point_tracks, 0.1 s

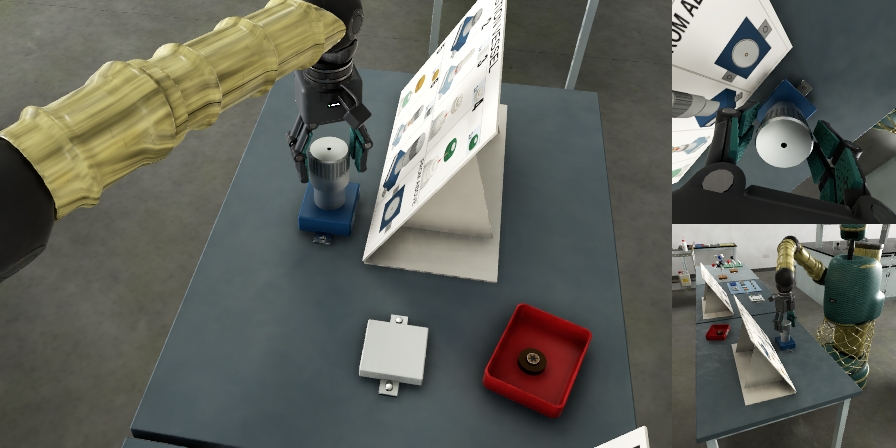R -9 -93 1040, 1 69 72, -97 19 -18, 72. Base. Camera 794, 0 -70 -72
0: (327.4, 89.5, 0.953)
1: (359.2, 152.6, 1.048)
2: (297.4, 164.0, 1.032)
base: (0.000, 0.000, 0.000)

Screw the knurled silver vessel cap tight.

0: (326.9, 86.4, 0.949)
1: (363.6, 149.6, 1.045)
2: (291.3, 162.2, 1.027)
